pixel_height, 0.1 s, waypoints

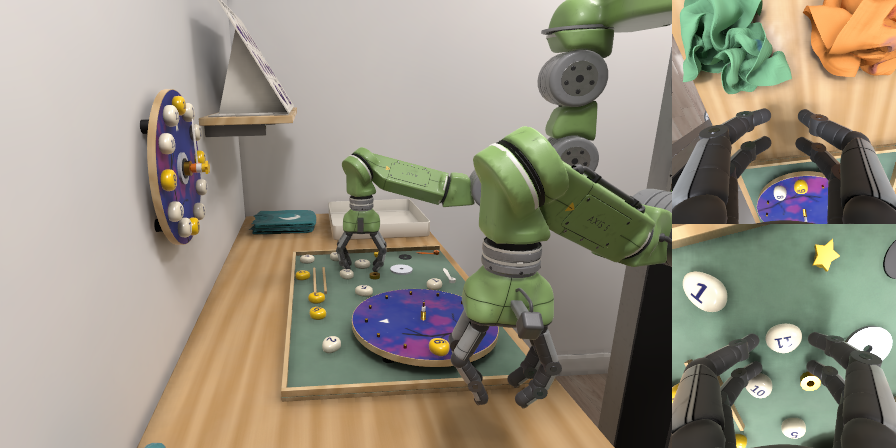R 57 439 1089, 0 100 0, 99 0 -11, 54, tips 18 -35 146, 18 35 146, -18 35 146, -18 -35 146. L 185 340 458, 0 100 0, -99 0 12, 29, tips 19 23 147, 18 -23 146, -18 -23 146, -18 22 146. Base. Camera 463, -1 29 96, 100 2 0

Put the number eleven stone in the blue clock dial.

R361264020500500500477t500507499i500490498m500490498r500510498 L498383123500501500499t500499500i500501500m500501500r500500500 B499500500
